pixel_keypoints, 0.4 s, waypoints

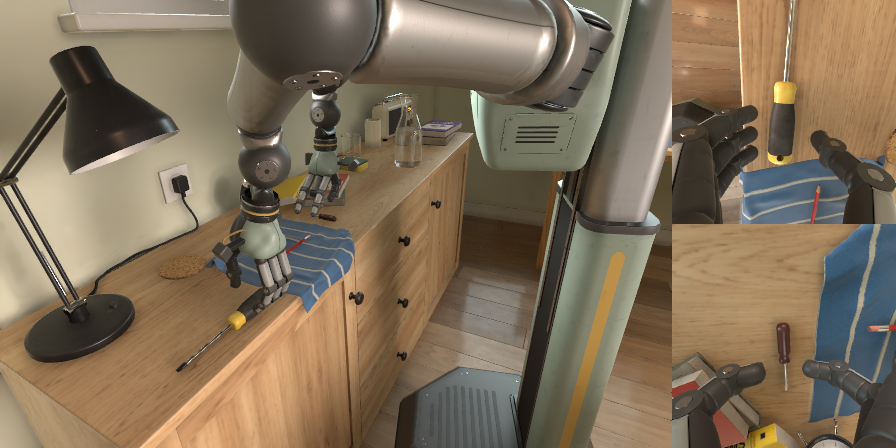R -26 -53 1048, 0 93 37, -47 33 -82, 32, tips 0 -26 129, 23 103 129, 0 24 131, -23 102 129. L -148 113 686, -18 87 45, -84 -38 38, 53, tips 0 36 145, 23 -34 146, 0 -34 147, -23 -34 146. Base. Camera 667, -6 -90 -43

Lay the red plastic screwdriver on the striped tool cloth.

R490430519494490516487498522t500501500i500500500m500500500r500500500 L420531521402605517430630519t500500500i500501500m500500500 B500500500
